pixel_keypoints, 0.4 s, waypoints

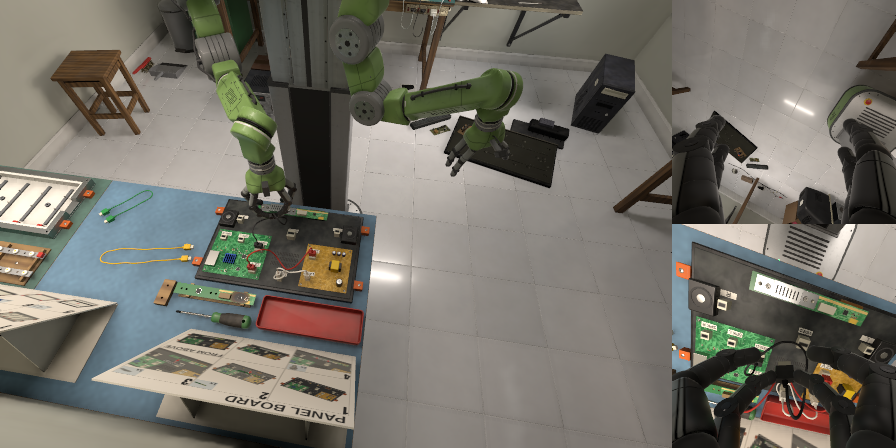R -171 -41 852, -1 61 79, 98 -14 12, 44, tips 18 -30 130, 18 30 131, -18 17 145, -18 -16 145. L 402 -184 904, 22 42 88, -95 30 9, 126, tips 18 74 147, 18 -74 147, -18 -74 147, -18 74 147. Base. Camera 825, 1 -55 -83

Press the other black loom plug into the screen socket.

R451436589443490561463491550i500499499m500482493r500517493 L647360500 B500500500
